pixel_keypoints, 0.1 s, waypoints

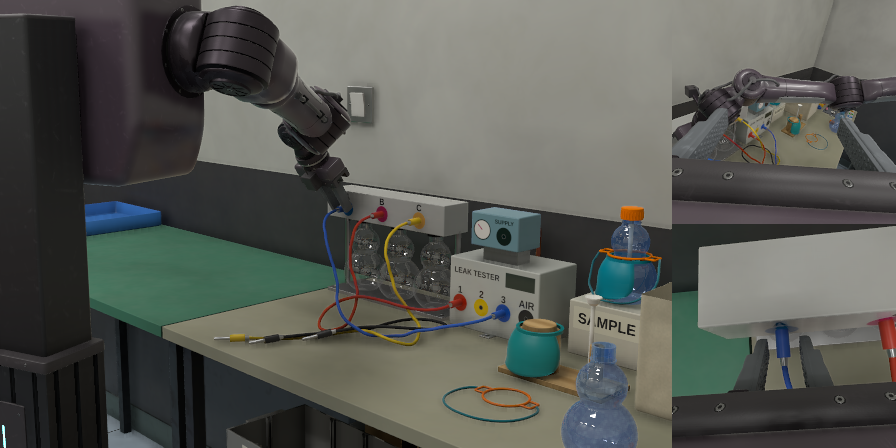R 9 -42 1937, 42 74 52, 67 13 -73, 30. L -281 -282 1756, 95 12 -30, -31 4 -95, 110. Base. Camera 522, 0 -98 -18

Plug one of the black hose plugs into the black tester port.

R478403498494465499509470499 L305280500342281500372292500 B501500500
